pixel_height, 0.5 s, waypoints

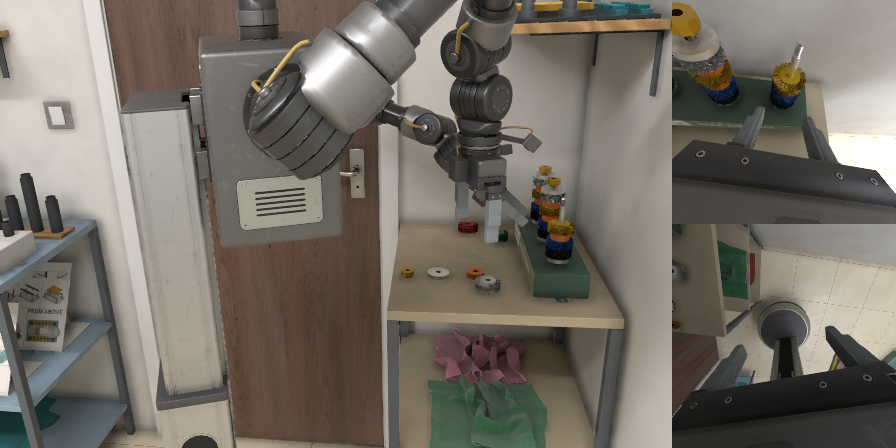R 218 372 975, 0 100 0, 20 0 -98, 110. L 405 500 1342, 71 67 -21, -29 0 -96, 53. Base. Camera 670, -1 35 94, 100 4 0

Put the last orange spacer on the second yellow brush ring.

R475221299 L479233112500518501500 B500500500
